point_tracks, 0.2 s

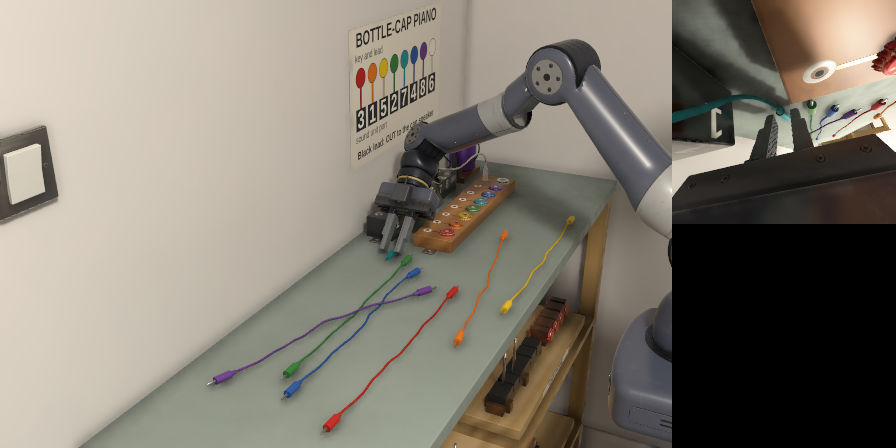R 106 43 1479, -32 90 -28, 87 17 -46, 20. Base. Camera 1467, -2 -92 -40
0: (409.8, 189.1, 1.512)
1: (381.7, 243.7, 1.488)
2: (400.6, 247.5, 1.470)
base: (0.000, 0.000, 0.000)

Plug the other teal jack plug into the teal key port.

0: (409.2, 191.5, 1.512)
1: (381.1, 246.1, 1.487)
2: (400.0, 250.0, 1.469)
